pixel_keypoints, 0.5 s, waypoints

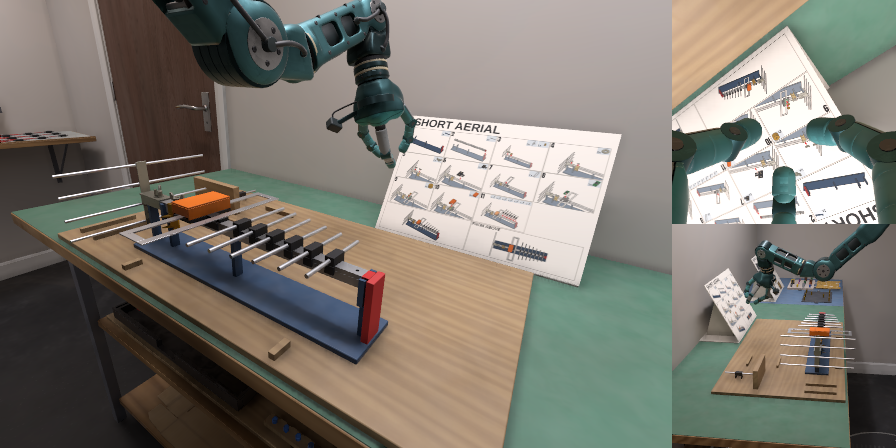R 113 -147 677, 32 63 71, 10 -77 63, 38, tips 0 -27 152, 24 14 153, -24 14 152. Base. Camera 315, 5 -92 -38

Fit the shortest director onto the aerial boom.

R510303605513386611530365582t500500500i500500499m500500500 B500500500
